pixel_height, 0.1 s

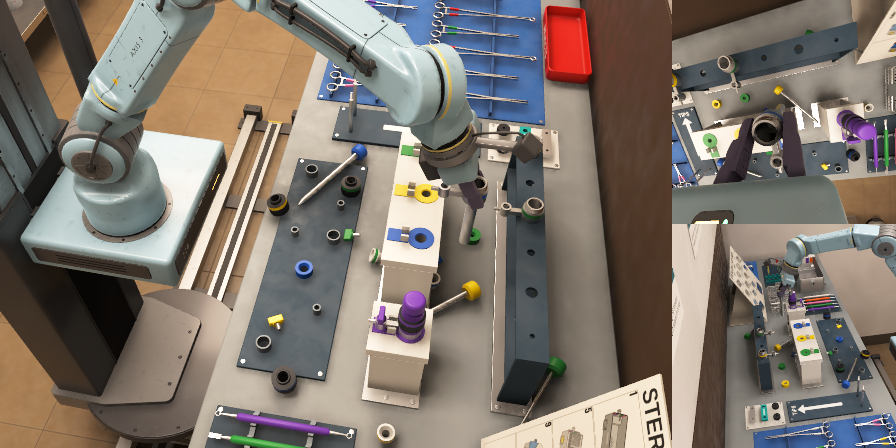R 182 641 568, 44 89 -8, -18 0 -98, 31. Base. Camera 917, 0 77 63, 100 0 0

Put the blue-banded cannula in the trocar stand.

R444189263500500501469 B500500500
